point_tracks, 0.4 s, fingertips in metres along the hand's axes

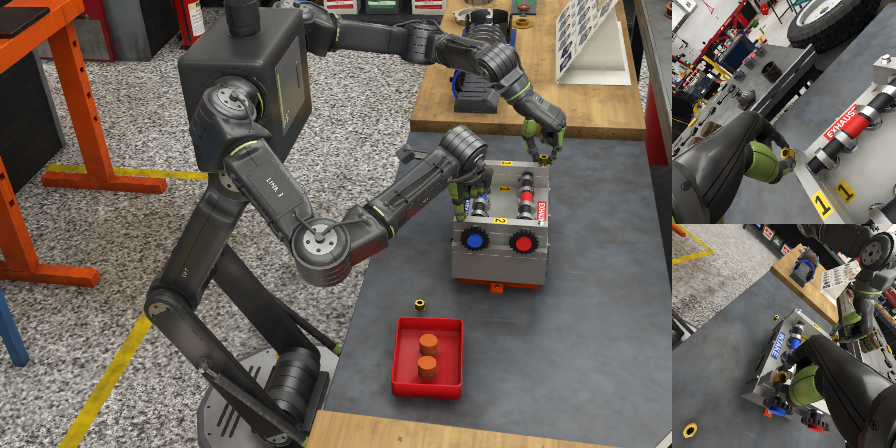R 238 -25 1511, 8 81 57, 26 -57 78, 4, tips 15 33 124, 15 62 125, 6 44 66, -10 42 59, -22 41 53. L 432 -139 1649, 11 82 56, -89 -17 42, 4, tips 16 -33 124, 15 -61 125, 6 -44 63, -10 -43 57, -22 -42 51. Base. Camera 1026, -7 -82 -57
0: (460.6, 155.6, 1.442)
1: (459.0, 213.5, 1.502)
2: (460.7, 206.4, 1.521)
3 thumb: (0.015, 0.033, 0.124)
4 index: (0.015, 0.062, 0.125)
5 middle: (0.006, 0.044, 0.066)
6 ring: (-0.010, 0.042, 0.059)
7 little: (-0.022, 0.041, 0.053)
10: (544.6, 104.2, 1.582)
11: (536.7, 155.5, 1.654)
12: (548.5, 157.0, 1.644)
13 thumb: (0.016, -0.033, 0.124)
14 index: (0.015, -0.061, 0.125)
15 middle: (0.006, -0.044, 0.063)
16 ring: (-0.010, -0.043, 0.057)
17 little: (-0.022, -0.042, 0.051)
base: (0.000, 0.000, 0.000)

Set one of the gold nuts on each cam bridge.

0: (460.0, 155.3, 1.442)
1: (455.7, 211.5, 1.507)
2: (463.7, 207.6, 1.515)
3 thumb: (0.017, 0.046, 0.120)
4 index: (0.017, 0.047, 0.121)
5 middle: (0.006, 0.045, 0.064)
6 ring: (-0.010, 0.043, 0.057)
7 little: (-0.021, 0.042, 0.051)
10: (545.6, 103.1, 1.586)
11: (540.4, 154.2, 1.658)
12: (546.1, 158.0, 1.642)
13 thumb: (0.016, -0.050, 0.118)
14 index: (0.018, -0.043, 0.118)
15 middle: (0.006, -0.044, 0.064)
16 ring: (-0.010, -0.043, 0.056)
17 little: (-0.021, -0.042, 0.052)
